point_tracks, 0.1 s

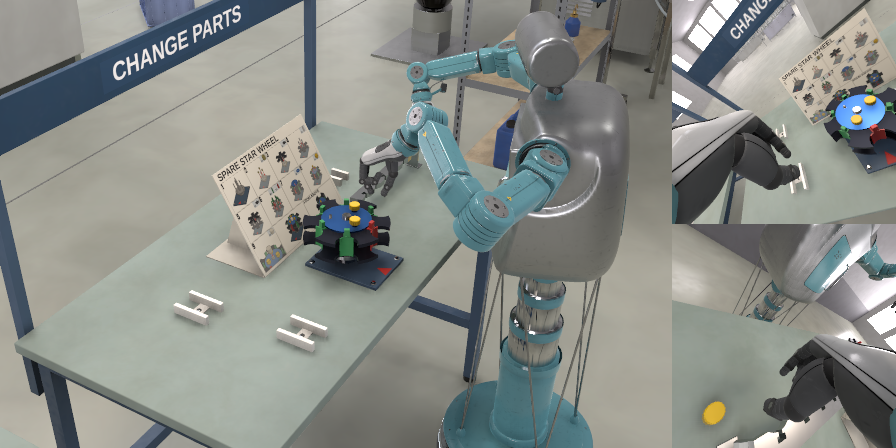R 288 -240 2685, -1 85 53, 20 52 -83, 26, tips 15 19 124, 16 75 126, 6 44 74. L 94 -77 1980, -1 84 54, 96 15 -22, 6, tips 15 -32 124, 16 -62 125, 6 -44 74. Base. Camera 1348, 1 -84 -54
0: (430.8, 109.5, 2.622)
1: (426.1, 142.0, 2.704)
2: (430.3, 148.5, 2.666)
3: (0.015, 0.019, 0.124)
4: (0.016, 0.075, 0.126)
5: (0.006, 0.044, 0.074)
10: (378.3, 141.9, 1.916)
11: (382.0, 189.8, 1.978)
12: (370.9, 188.2, 1.983)
13: (0.015, -0.032, 0.124)
14: (0.016, -0.062, 0.125)
15: (0.006, -0.044, 0.074)
base: (0.000, 0.000, 0.000)

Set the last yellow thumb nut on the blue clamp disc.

0: (435.4, 114.0, 2.670)
1: (429.3, 145.8, 2.751)
2: (436.4, 152.0, 2.717)
3: (0.015, 0.019, 0.125)
10: (378.3, 141.8, 1.916)
11: (382.1, 189.7, 1.978)
12: (370.9, 188.1, 1.983)
15: (0.006, -0.044, 0.073)
